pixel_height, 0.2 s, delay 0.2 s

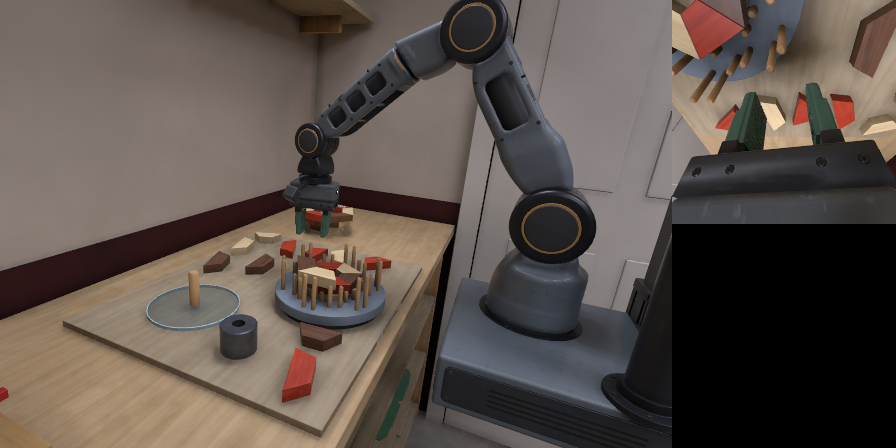R -34 247 784, 0 100 0, -98 0 22, 43. Base. Camera 373, 2 29 96, 100 -7 0

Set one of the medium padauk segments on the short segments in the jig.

R314233081500531500500 B500500500
